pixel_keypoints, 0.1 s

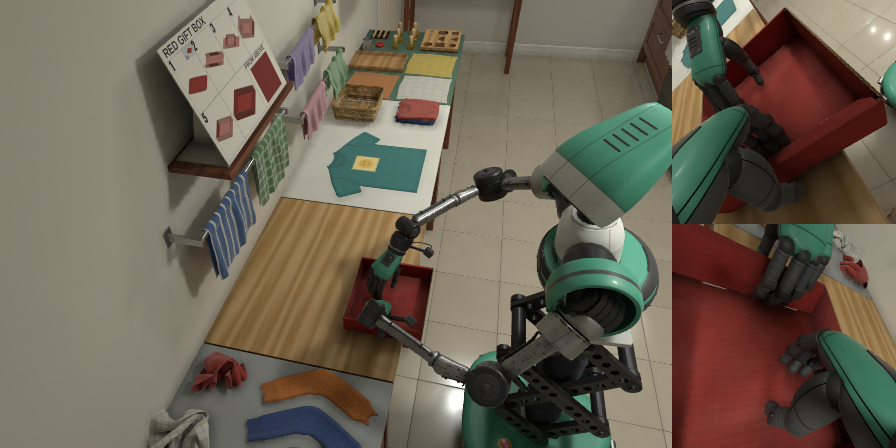R 166 211 1646, 5 73 68, -72 50 -48, 47, tips 16 22 123, 21 87 125, 5 82 125, -12 85 122, -27 87 109. L 142 314 1525, 5 75 66, -25 65 -72, 43, tips 15 -18 125, 21 -76 125, 4 -76 126, -12 -76 122, -27 -78 109. Base. Camera 1303, -6 -73 -68

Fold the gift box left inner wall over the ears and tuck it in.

R551563510559589511543609509t499488501i500496500m500501501r500500500 L545619502544668503547647499t500500500i500501500m500501500r500500500l500500500 B500500500
